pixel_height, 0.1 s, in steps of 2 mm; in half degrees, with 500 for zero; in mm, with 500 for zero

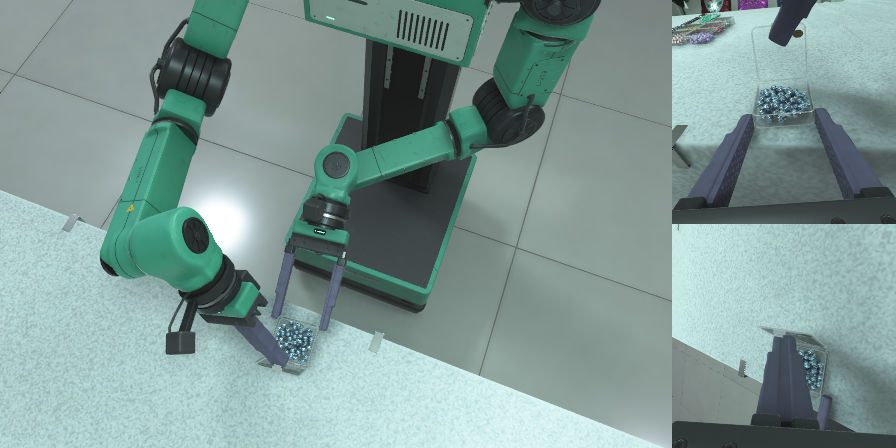R -91 754 145, 43 81 -40, -82 53 21, 0. L -66 817 217, -24 30 -92, -97 0 26, 61. Camera 1579, -2 91 41, 100 2 0

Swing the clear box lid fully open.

R272374406499501500500 L300315380501500500497
